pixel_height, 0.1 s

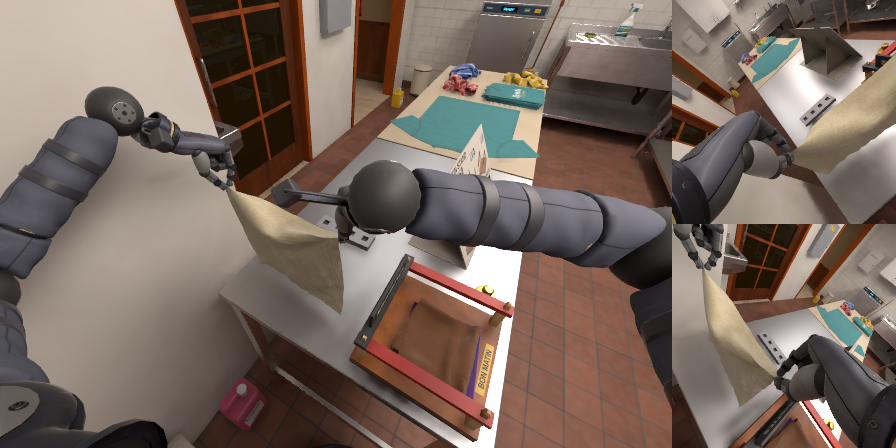R 13 359 334, -12 99 8, 2 -8 100, 0, tips 16 41 124, 17 55 125, 7 45 63, -10 43 56, -22 41 51. L -247 365 495, 9 100 0, -69 7 -72, 0, tips 16 -40 123, 16 -54 124, 7 -45 63, -10 -43 56, -22 -42 51. Base. Head 14 45. Camera 689, 0 71 71, 100 0 0

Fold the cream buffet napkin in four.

R334238343499499501500t501513495i501487495m500500500r500500500l501500501 L211183339500499498500t501488496i502512495m500500500r500500500l501500500 B500500500
